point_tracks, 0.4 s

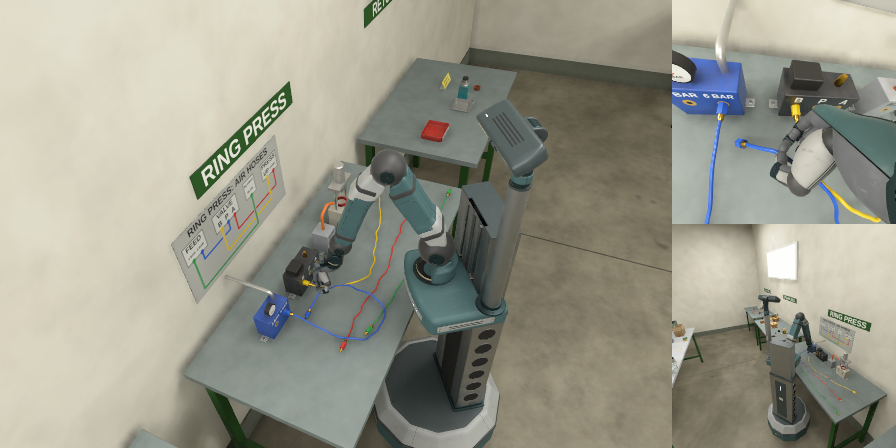R -52 244 1748, 1 97 25, -49 -21 85, 0, tips 18 35 106, 19 50 109, 6 45 62. Base. Camera 1473, -7 -72 -70
0: (319.8, 259.9, 1.719)
1: (321.7, 293.2, 1.740)
2: (319.1, 291.3, 1.757)
3: (0.018, 0.035, 0.106)
4: (0.019, 0.050, 0.109)
5: (0.006, 0.045, 0.062)
base: (0.000, 0.000, 0.000)

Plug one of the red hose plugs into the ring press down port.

0: (323.5, 249.4, 1.679)
1: (323.1, 284.3, 1.690)
2: (321.6, 282.6, 1.709)
3: (0.021, 0.058, 0.091)
4: (0.025, 0.028, 0.089)
5: (0.006, 0.045, 0.063)
